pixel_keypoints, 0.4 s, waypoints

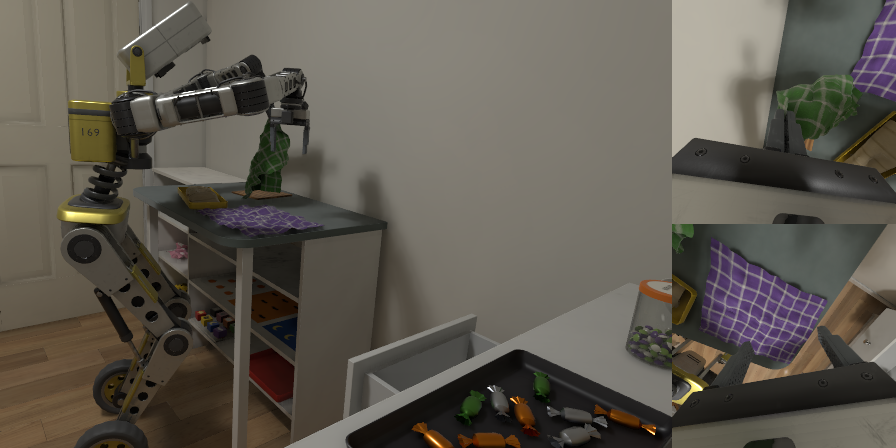R -146 -233 1419, -7 97 23, 98 11 -15, 90. L -217 -370 1652, 34 78 53, -70 58 -41, 3. Base. Camera 1142, 7 -97 -23

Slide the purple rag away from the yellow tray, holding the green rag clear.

R454328500 L405282493424326501426323497 B500500500
